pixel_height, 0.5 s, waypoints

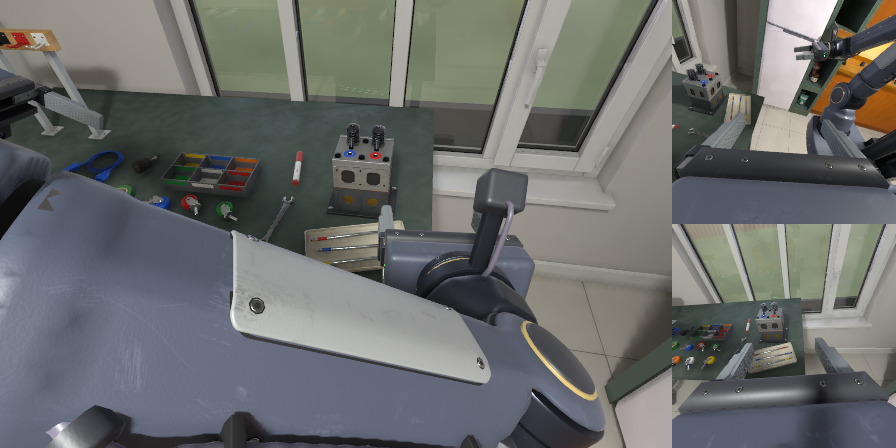R 92 286 272, 6 36 93, 100 3 -8, 88. L -356 239 393, 90 39 -20, -13 -19 -97, 110. Camera 626, -3 73 69, 100 4 0

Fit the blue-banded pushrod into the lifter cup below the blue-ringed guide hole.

R423196292490460489487 L059135387
